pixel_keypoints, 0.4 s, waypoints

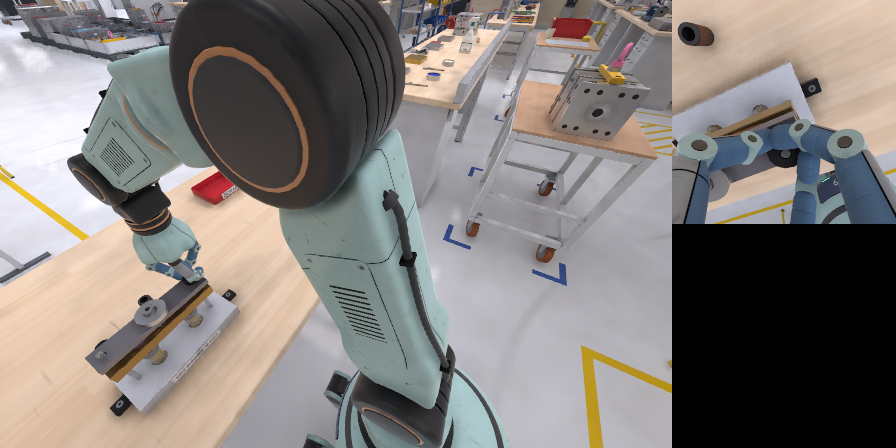R -305 105 533, -1 71 70, 100 -6 7, 18, tips 0 -16 142, 9 -10 137, 6 20 136. Base. Head -66 45. Camera 1467, 0 -71 -70

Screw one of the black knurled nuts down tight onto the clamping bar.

R326516493343572501363577486t500528484i473499483m511471487 B500500500
